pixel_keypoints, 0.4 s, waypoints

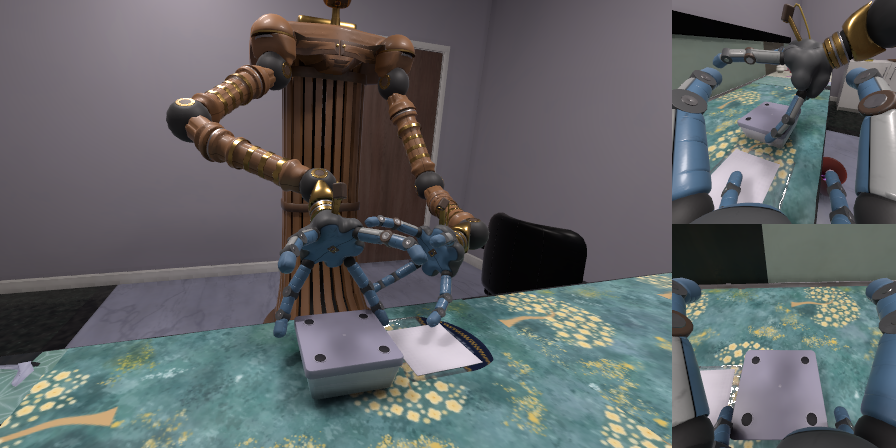R 14 124 480, 19 72 -67, -81 50 32, 195, tips 0 -134 161, 134 0 164, 0 134 164, -134 0 164. L 132 92 635, -78 24 -58, -48 -82 31, 195, tips 0 116 175, 116 0 175, 0 -116 175, -116 0 176. Camera 365, 4 -97 -24

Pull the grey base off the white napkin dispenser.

R473532476556564538443672450t500501500i500500499m500500499r498501499 L597540500t500500500i500500500m500500500r500500500
